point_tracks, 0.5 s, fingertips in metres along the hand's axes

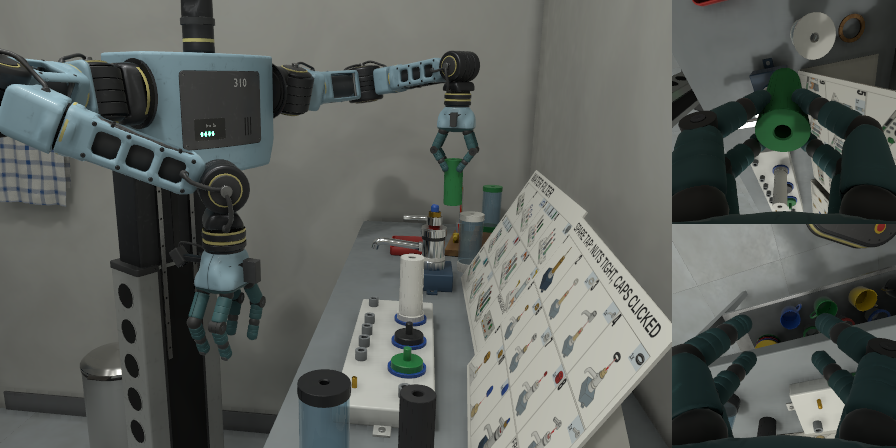R -154 163 841, 0 97 24, 41 -22 89, 50, tips 18 -33 131, 19 33 131, -19 33 131, -19 -33 131. L 272 -135 1352, 0 97 25, 94 9 -33, 15, tips 21 13 129, 19 -18 130, -19 -16 130, -19 16 130. Base. Camera 464, 0 -97 -24
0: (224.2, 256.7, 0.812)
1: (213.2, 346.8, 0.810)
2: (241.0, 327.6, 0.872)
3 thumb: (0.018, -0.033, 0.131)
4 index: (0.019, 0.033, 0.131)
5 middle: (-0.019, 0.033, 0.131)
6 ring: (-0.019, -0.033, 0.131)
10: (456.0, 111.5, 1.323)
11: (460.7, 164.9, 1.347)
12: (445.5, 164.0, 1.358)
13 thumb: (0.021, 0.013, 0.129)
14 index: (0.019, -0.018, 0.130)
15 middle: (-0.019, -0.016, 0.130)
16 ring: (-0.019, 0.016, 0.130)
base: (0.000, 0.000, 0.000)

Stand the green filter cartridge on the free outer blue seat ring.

0: (224.0, 256.9, 0.812)
1: (212.9, 347.0, 0.810)
2: (241.0, 327.5, 0.872)
4 index: (0.019, 0.034, 0.131)
10: (472.8, 95.8, 1.198)
11: (474.4, 154.7, 1.224)
12: (464.6, 154.4, 1.230)
13 thumb: (0.019, -0.014, 0.113)
14 index: (0.019, 0.027, 0.096)
15 middle: (-0.019, 0.027, 0.095)
16 ring: (-0.019, -0.027, 0.096)
